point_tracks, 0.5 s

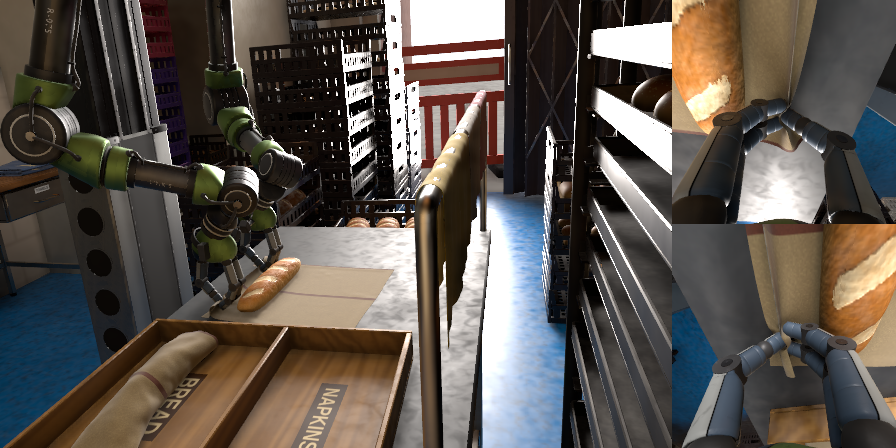R -227 152 1131, 9 95 29, 95 1 -32, 0, tips 0 -5 143, 12 7 145, -12 7 145. L -170 93 1310, 8 95 29, -95 -1 32, 0, tips 0 6 142, 12 -6 145, -12 -7 145. Base. Camera 470, -8 -95 -29
0: (212.6, 242.5, 1.096)
1: (217.0, 298.9, 1.134)
2: (225.8, 299.4, 1.127)
3: (0.000, -0.005, 0.143)
4: (0.012, 0.007, 0.145)
5: (-0.012, 0.007, 0.145)
10: (255.4, 213.4, 1.276)
11: (257.9, 262.9, 1.314)
12: (265.7, 263.2, 1.307)
13: (0.000, 0.006, 0.142)
14: (0.012, -0.006, 0.145)
15: (-0.012, -0.007, 0.145)
base: (0.000, 0.000, 0.000)

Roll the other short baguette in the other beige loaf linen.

0: (209.0, 232.7, 1.092)
1: (216.7, 289.9, 1.128)
2: (225.5, 289.9, 1.121)
3: (0.000, 0.003, 0.139)
4: (0.012, -0.002, 0.142)
5: (-0.012, -0.001, 0.142)
10: (252.9, 205.0, 1.272)
11: (258.1, 255.1, 1.307)
12: (265.9, 254.9, 1.301)
13: (0.000, -0.003, 0.139)
14: (0.012, 0.002, 0.142)
15: (-0.012, 0.001, 0.142)
